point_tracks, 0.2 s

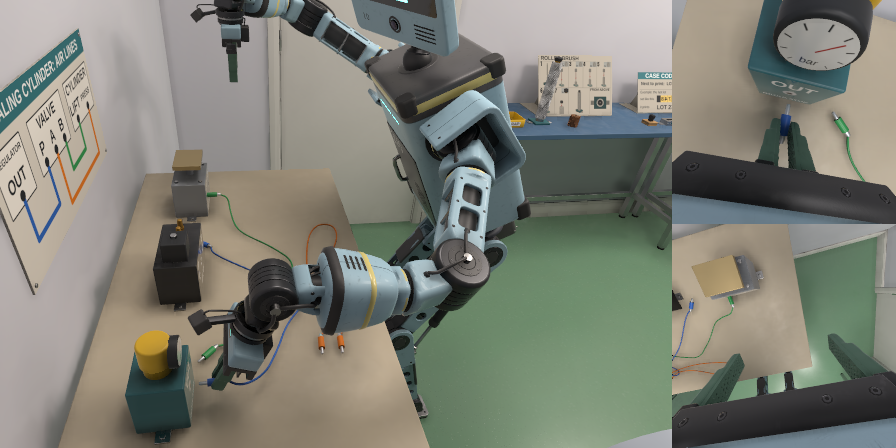R -275 -412 1255, -6 82 57, -17 -57 80, 110. L -193 255 777, -48 76 43, -18 -57 80, 11. Base. Camera 715, 6 -83 -56
0: (229.7, 21.7, 1.186)
1: (232.6, 77.0, 1.202)
2: (232.7, 62.2, 1.307)
10: (247.6, 328.7, 0.725)
11: (219.0, 369.0, 0.790)
12: (218.7, 384.8, 0.764)
base: (0.000, 0.000, 0.000)

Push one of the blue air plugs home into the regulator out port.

0: (229.7, 21.6, 1.186)
1: (232.6, 77.0, 1.202)
2: (232.7, 62.2, 1.307)
10: (241.2, 330.2, 0.722)
11: (212.8, 373.5, 0.782)
12: (212.5, 383.8, 0.765)
